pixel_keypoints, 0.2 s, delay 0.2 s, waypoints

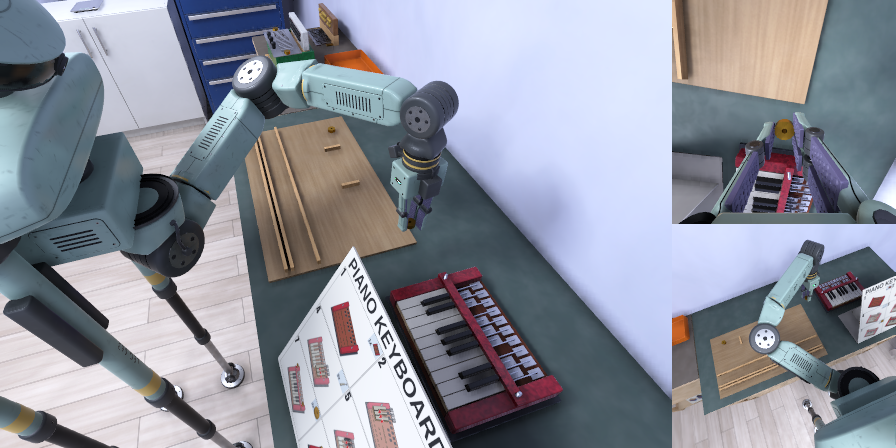R 152 -9 718, 4 68 73, 90 -34 27, 22. Base. Camera 641, -4 -68 -73

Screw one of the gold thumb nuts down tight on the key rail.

R602450445587520456595516447 B500500500
